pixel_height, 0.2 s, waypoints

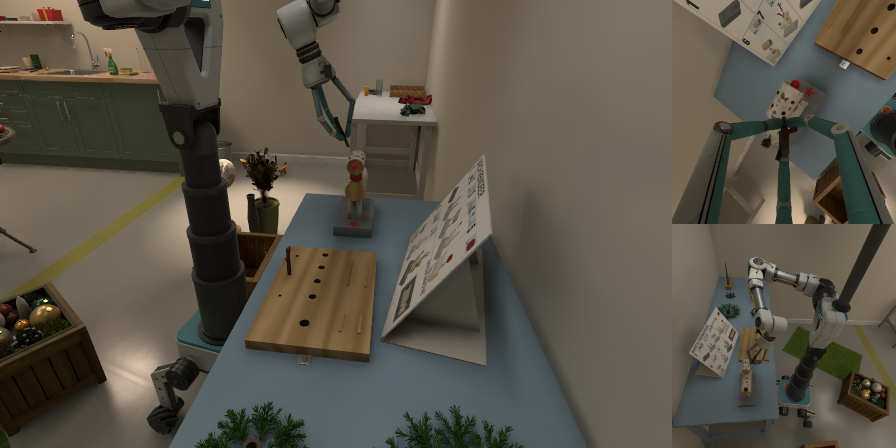R 22 253 998, 40 92 2, -91 39 14, 5, tips 0 -8 199, 8 5 199, -9 5 199. Base. Camera 511, 0 46 89, 100 -1 0

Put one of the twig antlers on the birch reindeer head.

R344136254500499502495t500505499i492496497m506497498 B500500500
